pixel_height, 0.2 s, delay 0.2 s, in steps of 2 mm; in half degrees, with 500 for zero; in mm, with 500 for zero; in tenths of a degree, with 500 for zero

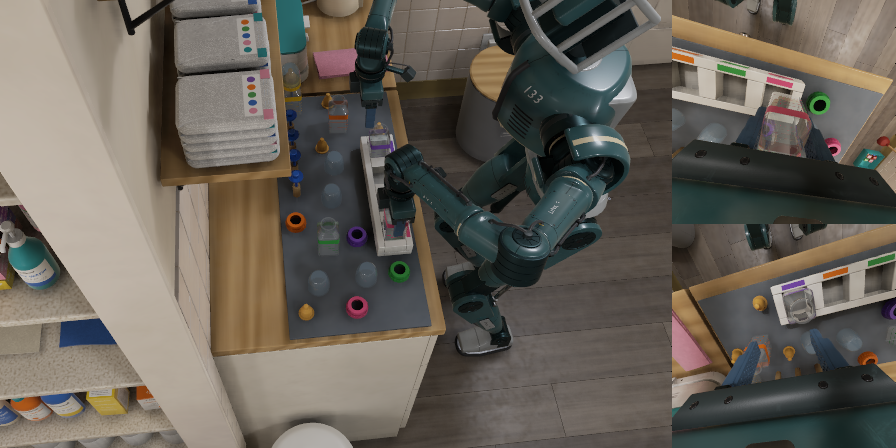R 91 1251 1080, 1 100 0, 8 0 -100, 70. L 148 1293 801, 1 100 0, 13 0 -99, 48. Base. Camera 2290, 1 85 52, 100 -1 0

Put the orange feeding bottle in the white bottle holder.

R341093512501503500500 L395214498500500500490 B500500500
